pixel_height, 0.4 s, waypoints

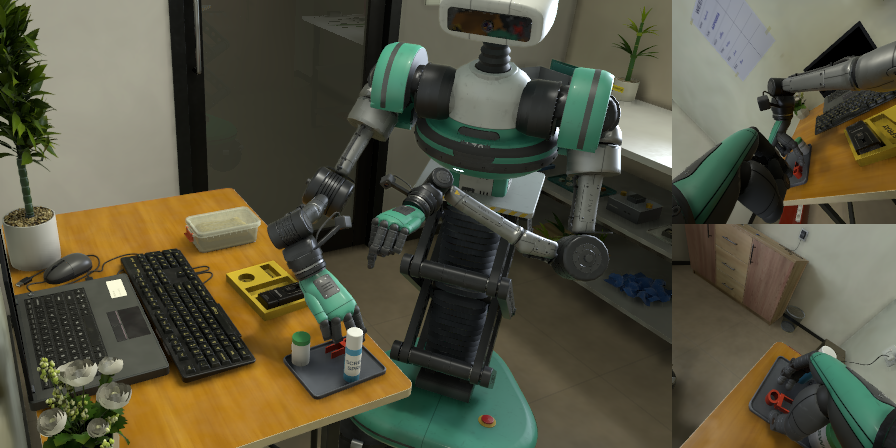R 54 724 976, 16 98 14, 60 1 -80, 37, tips 15 20 124, 24 72 125, 6 72 125, -10 40 66, -21 39 60. L 107 645 1108, -32 85 -41, 53 52 66, 0, tips 21 -44 80, 17 -47 124, 6 -44 74, -10 -41 66, -22 -38 60. Base. Camera 760, 2 45 89, 100 -5 0

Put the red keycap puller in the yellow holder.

R343340024500500500493t500503500i500497500m501498500r500500500l501500499 L372262115t500500500i499499501m500500500r500500500l500500500 B500500500
